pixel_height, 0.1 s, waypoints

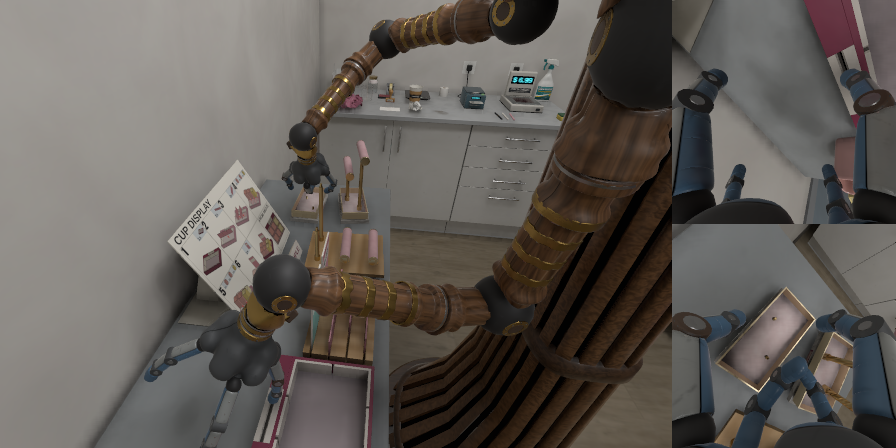R -71 618 1133, 7 87 49, 99 1 -15, 110, tips 0 -83 179, 72 0 179, 0 48 179, 22 0 138. L -203 602 361, -47 88 -2, 88 47 10, 195, tips 0 110 179, 110 0 179, 0 -110 179, -110 0 179. Base. Camera 719, 1 56 83, 100 -2 0

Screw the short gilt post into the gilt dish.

R312185113500500500495t500505500i497500500m500497500r477500527 L216384118500500499500m500500500r500500500 B500499500
